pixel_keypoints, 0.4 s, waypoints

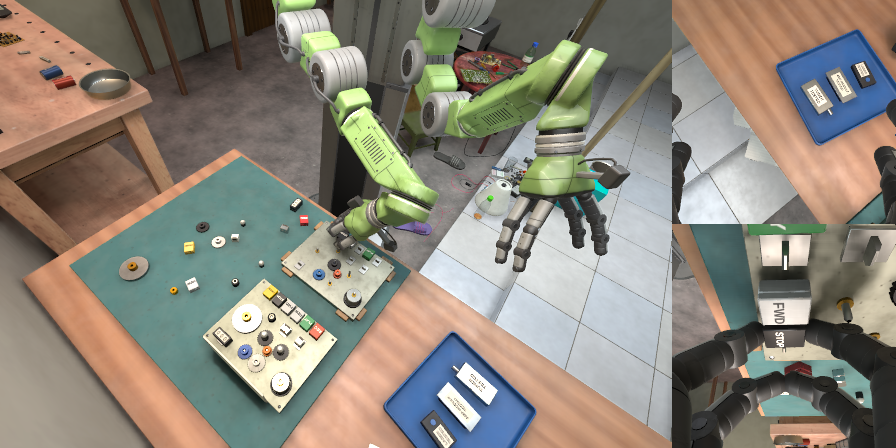R 9 15 777, -49 22 84, -60 61 -52, 22, tips 18 -18 146, 18 20 146, -18 6 142, -18 -6 141. L 335 43 499, 9 96 25, -97 14 -20, 126, tips 18 74 147, 18 -74 147, -18 -74 147, -18 74 147. Base. Camera 1518, 8 -60 -80

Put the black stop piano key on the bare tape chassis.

R531491504509499506497517501t500494500i500505500m500508501r500492501 L718425500 B500500500
